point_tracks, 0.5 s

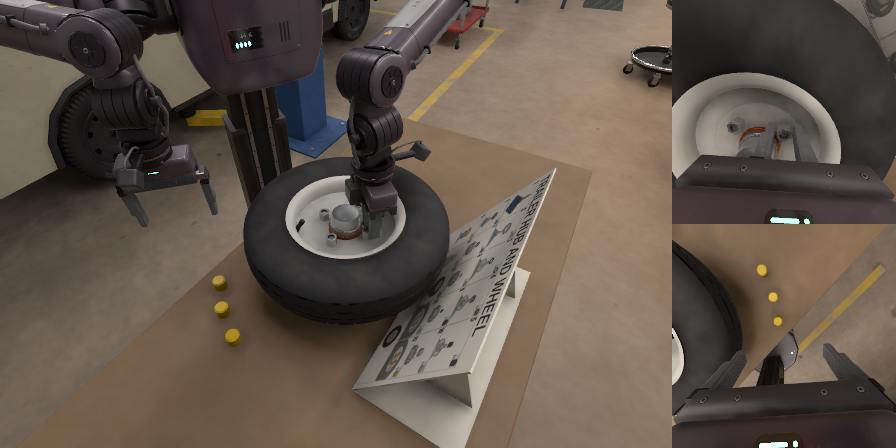R -278 -20 660, 4 69 72, -98 18 -12, 110. L 67 4 707, 4 71 71, 27 67 -69, 25. Base. Camera 664, -4 -71 -71
0: (150.9, 155.5, 0.574)
1: (215.0, 205.1, 0.668)
2: (139.3, 218.0, 0.652)
10: (372.0, 174.6, 0.622)
11: (374.4, 233.5, 0.692)
12: (366.4, 217.3, 0.723)
base: (0.000, 0.000, 0.000)

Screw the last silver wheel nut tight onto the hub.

0: (150.9, 155.8, 0.574)
1: (214.9, 205.4, 0.668)
2: (139.2, 218.2, 0.652)
10: (371.1, 174.3, 0.622)
11: (373.6, 229.7, 0.698)
12: (365.8, 220.1, 0.717)
